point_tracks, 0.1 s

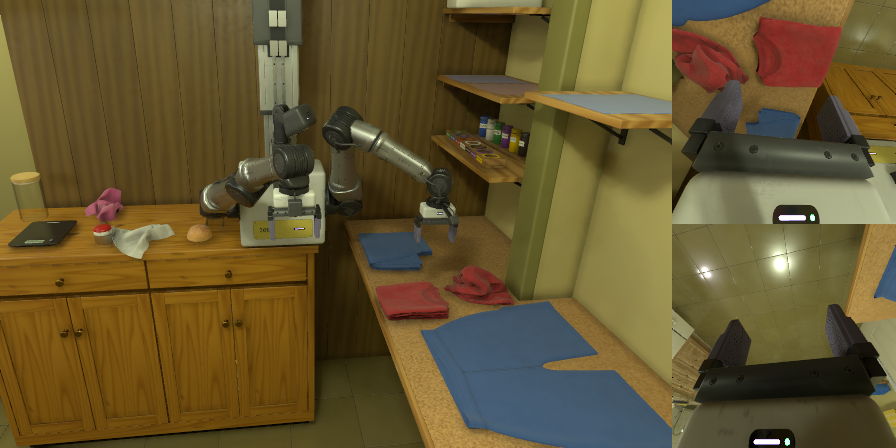R -98 18 1181, -2 92 39, 99 -4 13, 94. L 298 38 1496, -2 92 39, -100 1 -8, 94. Base. Camera 891, 2 -92 -39
0: (292.9, 182.7, 1.134)
1: (269.7, 231.5, 1.174)
2: (317.5, 229.7, 1.188)
10: (437.6, 198.4, 1.449)
11: (414.9, 235.8, 1.492)
12: (451.9, 235.4, 1.501)
base: (0.000, 0.000, 0.000)

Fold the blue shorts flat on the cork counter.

0: (293.1, 182.8, 1.134)
1: (269.9, 231.6, 1.174)
2: (317.7, 229.7, 1.188)
10: (439.2, 200.0, 1.451)
11: (415.8, 236.4, 1.499)
12: (453.4, 237.8, 1.499)
